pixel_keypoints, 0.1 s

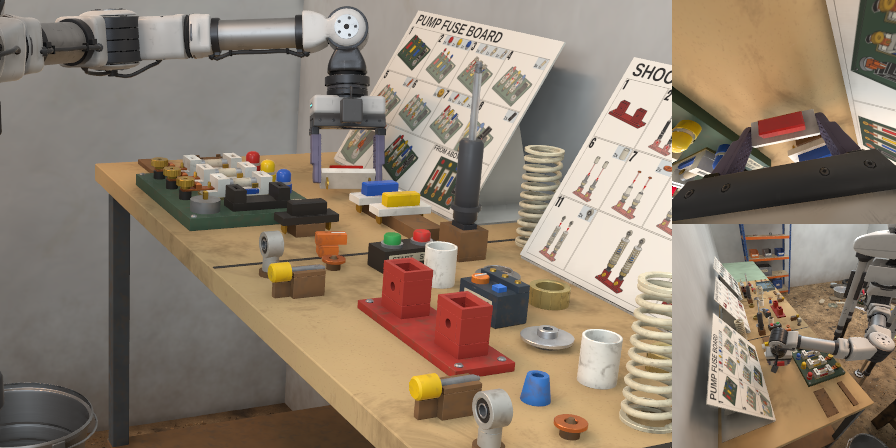R 18 -74 1721, 0 100 -2, 99 0 16, 83. Base. Camera 1208, 6 -96 -28

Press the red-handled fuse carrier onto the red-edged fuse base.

R513309492480425504540427500
